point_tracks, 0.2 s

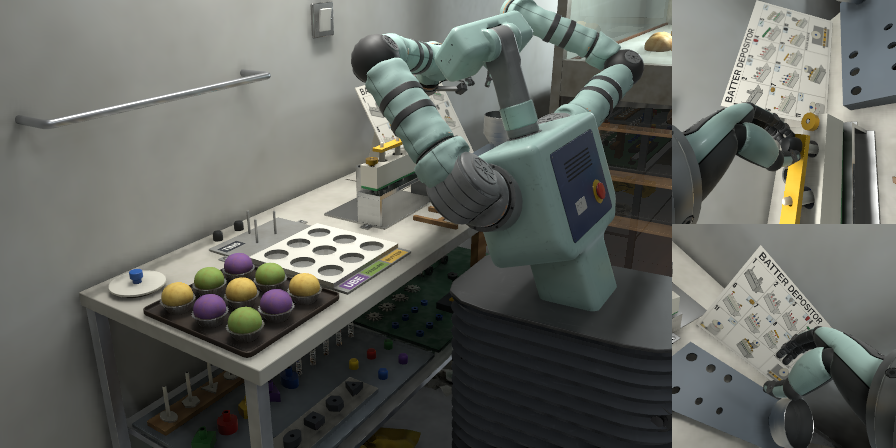R 380 -376 1800, 3 93 36, -74 -22 64, 35, tips 13 15 104, 20 63 105, 6 63 105. L 188 -235 1667, -16 93 34, 18 37 -91, 15, tips 12 -25 104, 20 -53 105, 5 -53 105. Base. Camera 592, -4 -93 -37
0: (480.0, 34.5, 1.757)
1: (487.3, 82.1, 1.782)
2: (469.0, 80.3, 1.818)
3: (0.013, 0.015, 0.104)
4: (0.020, 0.063, 0.105)
5: (0.006, 0.063, 0.105)
10: (421.6, 78.4, 1.626)
11: (413.7, 128.9, 1.651)
12: (409.6, 125.5, 1.683)
13: (0.012, -0.025, 0.104)
14: (0.020, -0.053, 0.105)
15: (0.005, -0.053, 0.105)
base: (0.000, 0.000, 0.000)

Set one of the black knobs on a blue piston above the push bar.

0: (479.9, 34.5, 1.757)
1: (487.2, 82.1, 1.783)
2: (468.9, 80.3, 1.818)
3: (0.013, 0.014, 0.105)
10: (421.6, 79.8, 1.628)
11: (413.8, 130.2, 1.652)
12: (409.6, 126.8, 1.685)
13: (0.012, -0.024, 0.104)
14: (0.020, -0.055, 0.105)
15: (0.005, -0.054, 0.105)
